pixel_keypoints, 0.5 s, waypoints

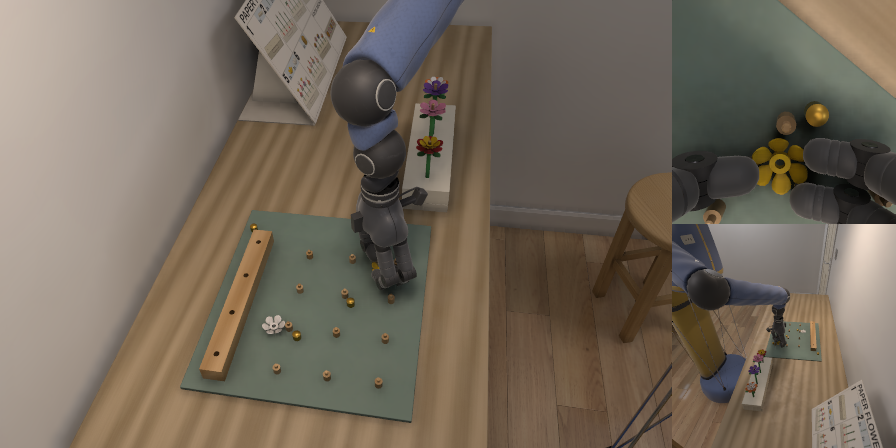R 80 80 1042, 6 70 71, 40 63 -66, 22, tips 0 -27 159, 15 21 160, -15 15 160. Base. Camera 817, -6 -70 -71

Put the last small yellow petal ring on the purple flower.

R543481484540544484548565487t500504499i500498500m500495500
